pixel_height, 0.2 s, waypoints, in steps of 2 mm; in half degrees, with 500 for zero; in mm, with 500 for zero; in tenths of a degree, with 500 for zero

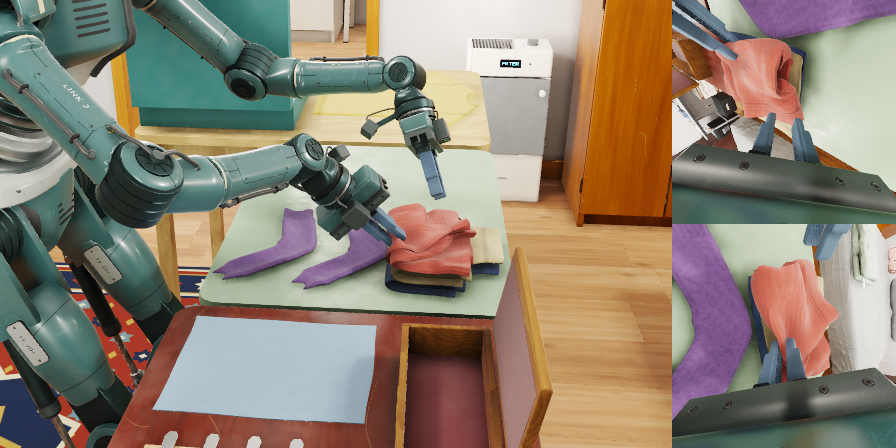R 90 619 1249, 70 70 18, 71 -70 -3, 8. L 168 590 1367, 24 77 -59, 27 53 80, 24. Base. Camera 1414, 0 43 90, 100 0 0

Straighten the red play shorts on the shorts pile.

R394236398500500500497 L441186415507495490500
